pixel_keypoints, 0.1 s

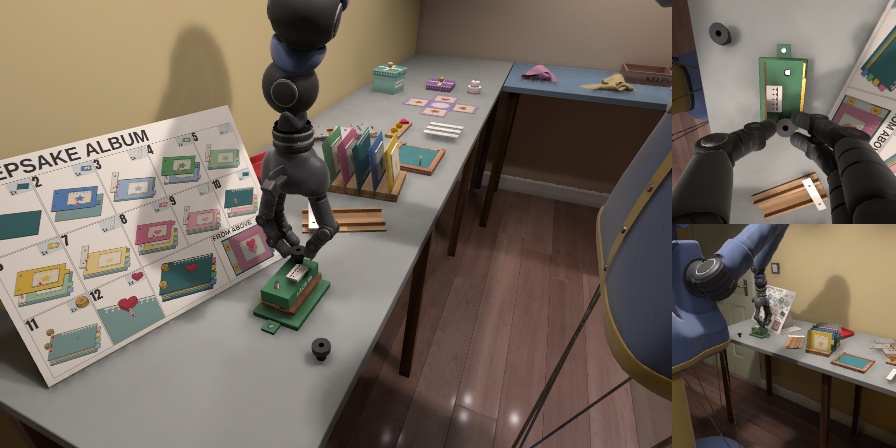R -63 35 716, 0 84 54, -90 -24 37, 17, tips 0 -21 176, 15 18 177, -15 19 178. Base. Camera 509, 1 -84 -54

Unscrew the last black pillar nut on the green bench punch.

R459434497471538489454521505t500497500i500504500m500504500 B500500500
